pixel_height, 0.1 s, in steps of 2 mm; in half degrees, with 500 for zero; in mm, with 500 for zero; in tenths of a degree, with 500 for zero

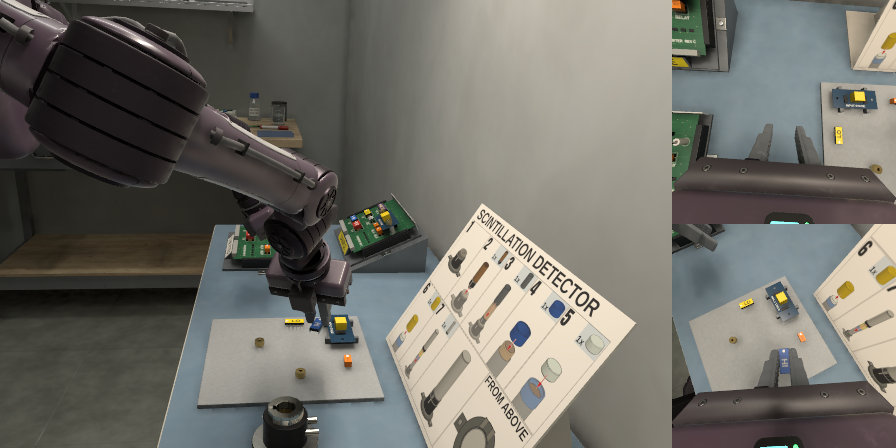R -10 403 755, 14 86 49, 96 0 -27, 13. L -75 421 1038, 51 86 4, 8 0 -100, 31. Base. Camera 1321, 1 32 95, 100 -4 0

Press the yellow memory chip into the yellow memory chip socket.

R317315459500500500487 L290268446500499500500 B500500500
